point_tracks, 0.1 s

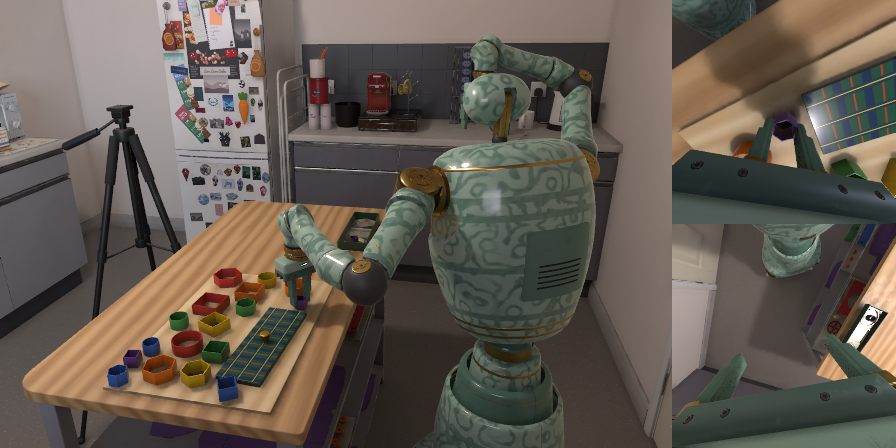R 442 -307 1608, 1 93 36, -93 14 -33, 110. L -91 190 1345, 1 93 37, -79 24 -56, 28. Base. Camera 695, -2 -93 -36
0: (483.4, 81.6, 1.565)
1: (497.7, 120.6, 1.630)
2: (461.9, 123.9, 1.586)
10: (297.2, 255.0, 1.301)
11: (291.2, 300.7, 1.332)
12: (306.9, 294.7, 1.359)
base: (0.000, 0.000, 0.000)

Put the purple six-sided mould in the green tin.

0: (483.2, 81.7, 1.565)
1: (497.6, 120.6, 1.630)
2: (461.7, 123.9, 1.586)
10: (297.2, 252.4, 1.298)
11: (292.0, 297.9, 1.331)
12: (306.0, 292.6, 1.355)
base: (0.000, 0.000, -0.001)
